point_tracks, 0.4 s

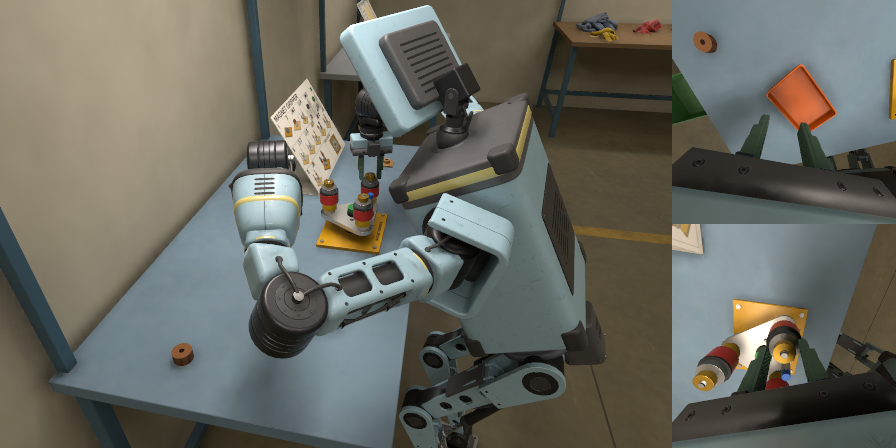R 98 -142 1311, 1 83 56, 99 -9 11, 40. L -122 57 940, 0 83 56, 68 -41 60, 40. Base. Camera 774, -1 -83 -56
0: (370.5, 134.5, 1.244)
1: (358.9, 174.6, 1.307)
2: (379.4, 172.9, 1.314)
10: (271.2, 200.8, 0.873)
11: (286.9, 244.3, 0.958)
12: (264.6, 257.3, 0.922)
base: (0.000, 0.000, 0.000)

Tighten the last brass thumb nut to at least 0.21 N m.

0: (369.5, 117.5, 1.251)
1: (352.9, 158.5, 1.313)
2: (383.5, 156.2, 1.323)
